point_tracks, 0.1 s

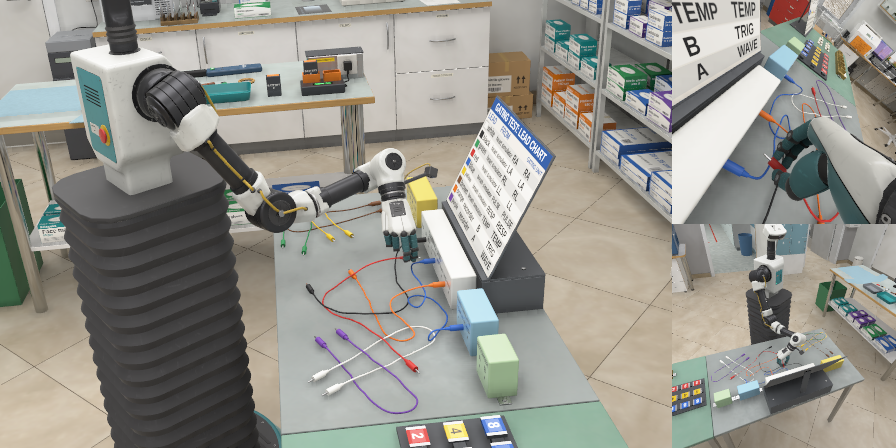R 174 75 1870, 13 89 44, 9 43 -90, 7, tips 15 33 124, 24 57 125, 6 53 125, -10 42 56, -22 42 51. Base. Camera 969, -6 -90 -44
0: (403.0, 209.6, 1.817)
1: (406.7, 251.7, 1.882)
2: (408.7, 257.1, 1.857)
3: (0.015, 0.033, 0.124)
4: (0.024, 0.057, 0.125)
5: (0.006, 0.053, 0.125)
6: (-0.010, 0.042, 0.056)
7: (-0.022, 0.042, 0.051)
base: (0.000, 0.000, 0.000)

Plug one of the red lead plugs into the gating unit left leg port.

0: (397.8, 203.0, 1.869)
1: (401.9, 244.8, 1.931)
2: (403.2, 248.5, 1.913)
3: (0.017, 0.053, 0.116)
4: (0.021, 0.047, 0.121)
5: (0.005, 0.043, 0.119)
7: (-0.022, 0.042, 0.052)
